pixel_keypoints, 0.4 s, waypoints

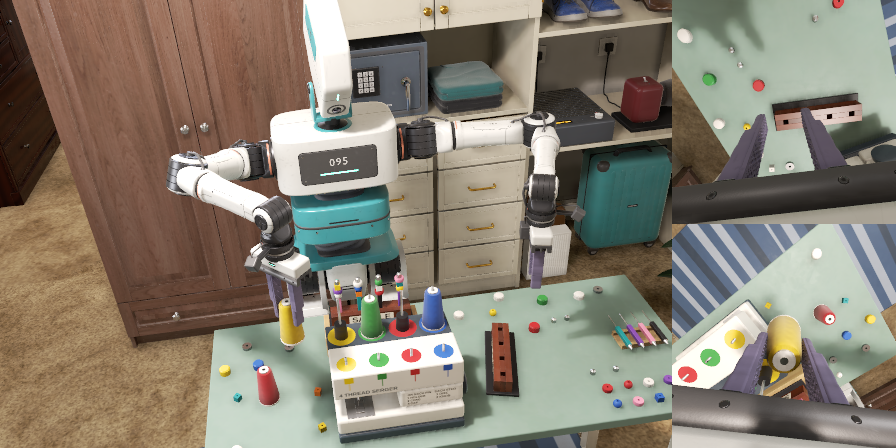R -103 199 1436, 9 84 54, -77 -28 57, 44. L 500 133 1646, 9 84 53, -16 54 -83, 46. Base. Camera 1270, -9 -84 -54

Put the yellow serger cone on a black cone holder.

R488499523502572524483561520 L700518500697589500695565500
